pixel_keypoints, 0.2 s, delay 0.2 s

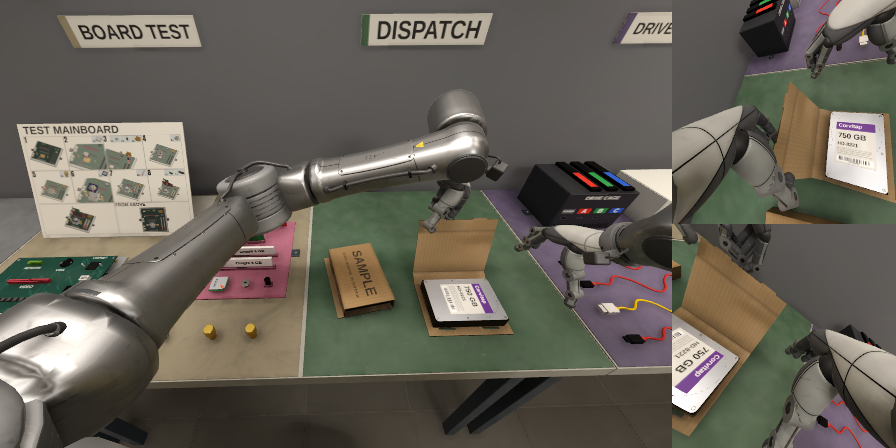R 421 99 546, 1 75 66, -2 -66 75, 104, tips 8 -21 127, 25 121 131, 6 123 130, -12 123 126. L 217 10 569, -25 86 44, -68 17 -71, 28, tips 15 -20 122, 16 -82 124, 6 -47 80, -11 -43 72. Base. Camera 521, 0 -75 -66

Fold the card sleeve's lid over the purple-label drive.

R753501501738604501699533501t500500500i500504497m500500500r500499500 L643464325604550374617543360t500500500i500503499m500500500r500501500 B500500500
